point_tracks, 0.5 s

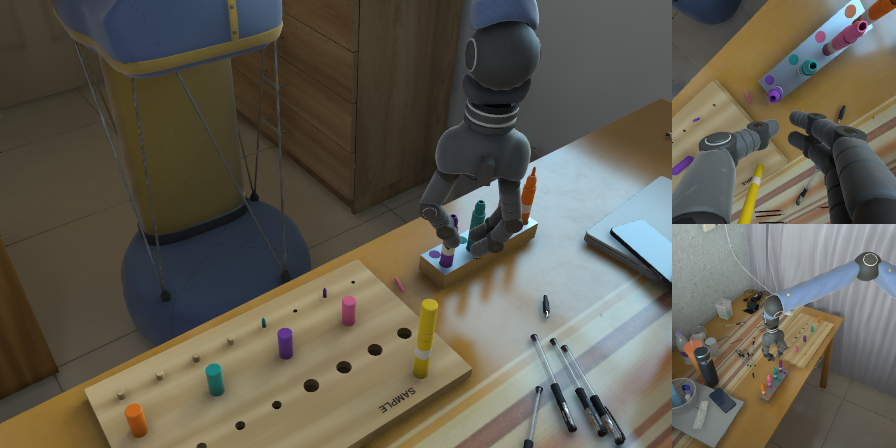R 175 17 869, -2 76 65, 99 8 -6, 12, tips 0 -18 177, 15 16 178, -15 16 178. Base. Camera 686, 0 -77 -64
0: (479.8, 162.1, 0.791)
1: (453.3, 234.4, 0.870)
2: (476.8, 236.3, 0.868)
3: (0.000, -0.018, 0.177)
4: (0.015, 0.016, 0.178)
5: (-0.015, 0.016, 0.178)
base: (0.000, 0.000, 0.000)

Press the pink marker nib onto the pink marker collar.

0: (460.2, 176.0, 0.799)
1: (437.2, 244.4, 0.881)
2: (459.6, 251.7, 0.870)
3: (0.000, -0.017, 0.177)
5: (-0.015, 0.017, 0.178)
